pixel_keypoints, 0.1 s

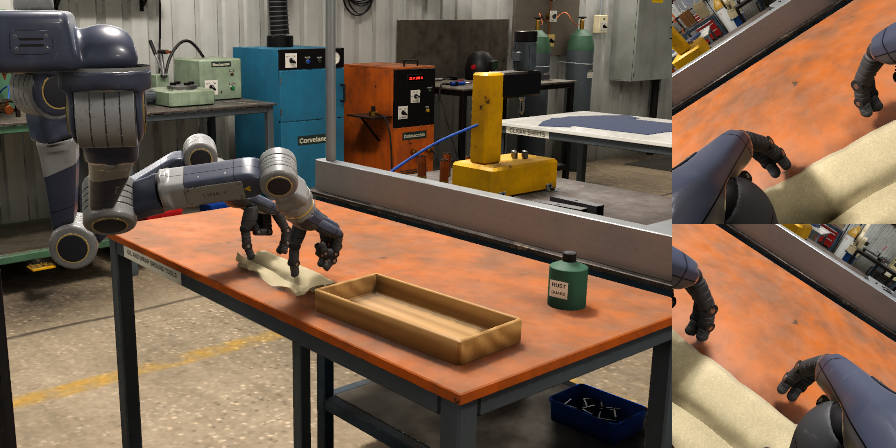R -49 79 1659, -11 92 36, 73 -17 66, 57, tips 15 11 124, 23 83 125, 7 83 125, -10 40 66, -21 39 60. L -141 53 1770, 11 99 10, -82 14 -56, 57, tips 15 -11 124, 24 -83 125, 6 -82 125, -10 -40 66, -21 -39 60. Base. Camera 499, 0 -97 -23

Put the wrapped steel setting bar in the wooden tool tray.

R480482501457576500489563502t500500500i500500501m500499500r500500499l500500500 L422458500413550500445541500t500500500m500499500r500501500l500500500 B500500500
